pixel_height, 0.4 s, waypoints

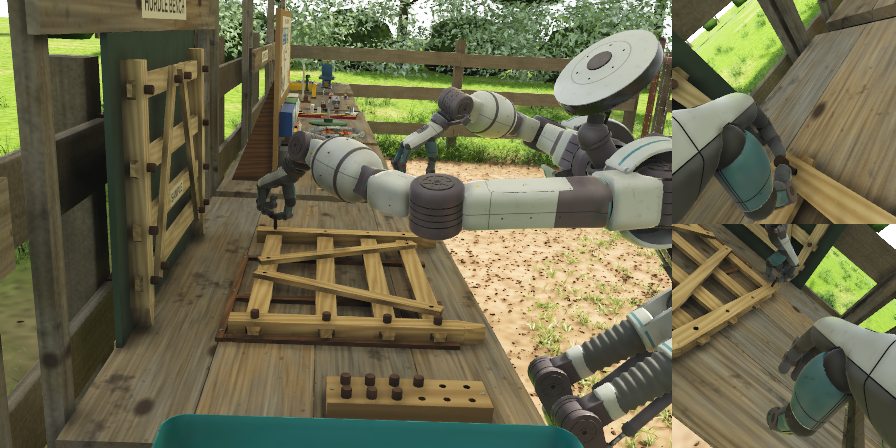R 267 429 1970, 1 100 0, -98 1 -19, 52, tips 21 22 153, 30 94 155, 5 94 155. L -147 523 1752, -2 100 1, 85 3 -53, 4, tips 24 -40 133, 27 -73 136, 9 -55 81. Base. Camera 588, 1 29 96, 100 -5 0

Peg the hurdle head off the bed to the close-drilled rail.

R415175159500500500499t500500500i500500500m500500500 L273226043500500500496t501497499i501503499m500500500 B500500500
